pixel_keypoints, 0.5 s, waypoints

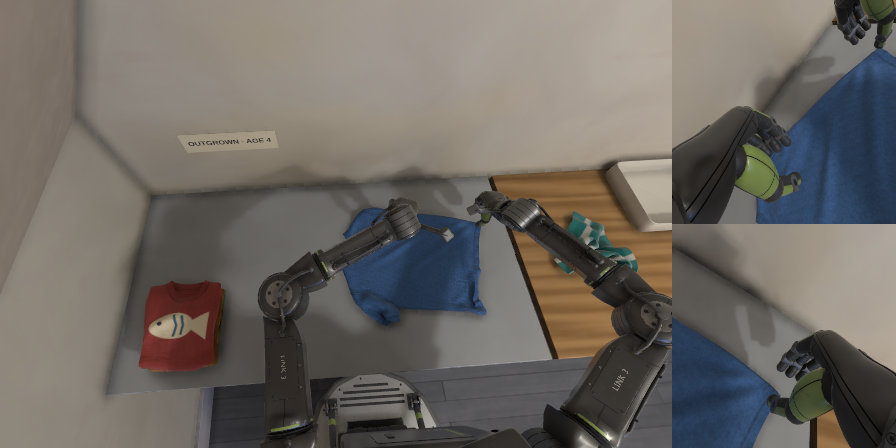R 433 -23 977, 0 47 88, 12 -88 46, 31, tips 15 24 125, 21 70 126, 4 70 125, -12 70 122, -28 72 109. L 190 7 909, 0 48 88, -33 83 -45, 36, tips 15 -21 124, 21 -72 126, 4 -72 125, -12 -72 122, -28 -75 110. Base. Camera 920, 0 -46 -89

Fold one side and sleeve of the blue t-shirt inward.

R656459507640504503639479508t500500500i500500500m500499500r500500500l500500500 L539432590533480576537455580t500500500i500500500m500499500r500500500l500500500 B500500500
